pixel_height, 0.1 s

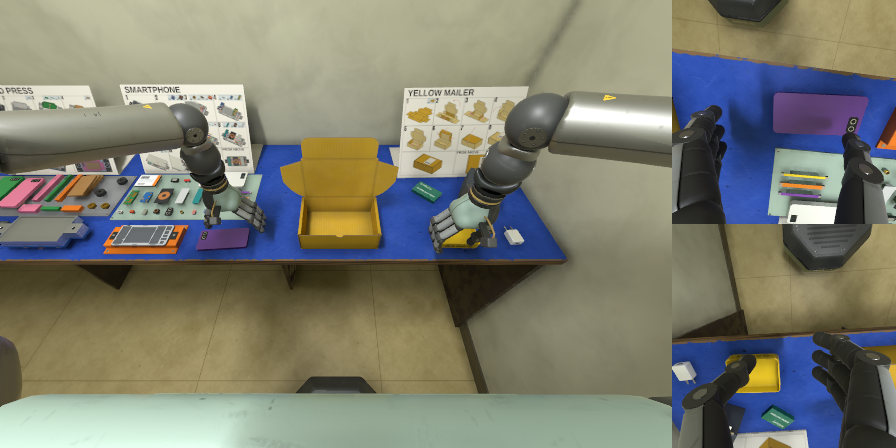R 288 500 338, 0 100 0, -100 0 -2, 64, tips 0 -42 145, 23 41 146, 0 40 146, -23 40 146. L -290 565 440, 0 100 0, -100 0 -4, 126, tips 0 78 144, 23 -76 145, 0 -76 145, -23 -76 145. Base. Head 0 52. Camera 642, 0 79 61, 100 0 0

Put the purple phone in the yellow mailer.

R454239142500500500499t500500499i500500500m500500500r500500500 L231223074500499500500t500509494i500491494m500491494r500491494 B500500500
